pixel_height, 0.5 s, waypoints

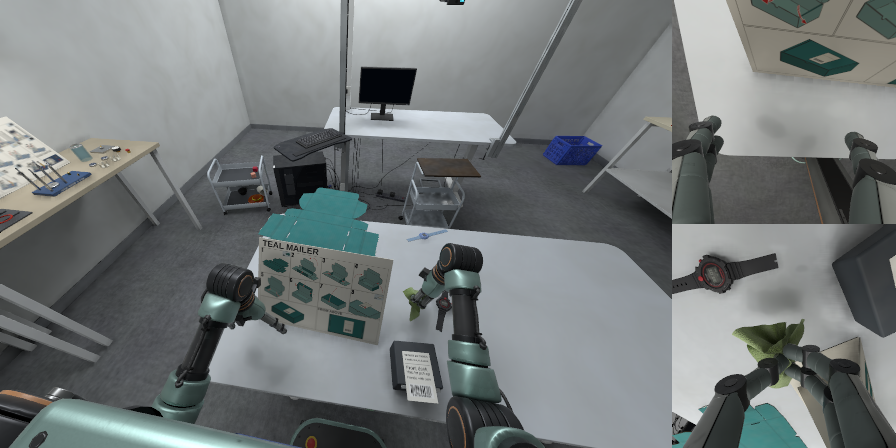R 263 663 348, -14 99 11, -59 1 -81, 0, tips 0 -3 146, 12 7 145, -12 7 148. L -224 658 257, 0 100 0, 99 0 -16, 126, tips 0 75 145, 12 -74 147, -12 -74 147. Base. Head 9 44. Camera 792, 0 70 72, 100 0 0

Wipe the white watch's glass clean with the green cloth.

R418296130499500500500t500534474i500477488m500471482 L257325134 B500500500
